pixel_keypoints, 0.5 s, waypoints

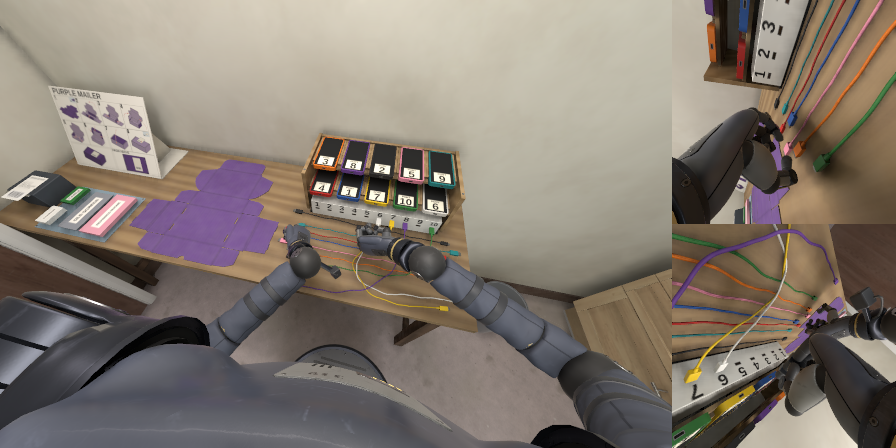R 98 5 660, -8 -68 72, -83 45 33, 0, tips 21 44 80, 17 47 124, 6 43 74, -10 41 66, -22 38 59. L -145 70 729, -56 31 77, -22 84 -50, 13, tips 17 -27 106, 17 -67 108, 6 -44 74, -10 -40 66, -22 -39 59. Base. Head 14 55. Camera 667, 0 -57 -82

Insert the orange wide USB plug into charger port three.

R541549500t500500500i500501500m500500500r500500500l500500500 L473525543454547536458529541t500500500i500500500m500500500r500500500l500500500 B500500500 E501500
